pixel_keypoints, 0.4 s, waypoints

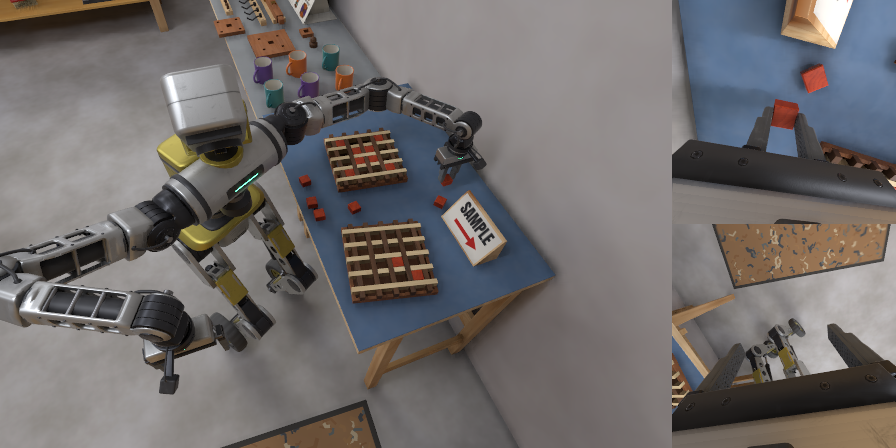R -281 260 770, -3 56 83, -94 28 -22, 110. L 351 -151 1220, -3 56 83, -94 28 -22, 30. Base. Camera 983, 3 -56 -83

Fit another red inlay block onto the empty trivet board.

R341664500 L597428426584470435590468429 B500500500
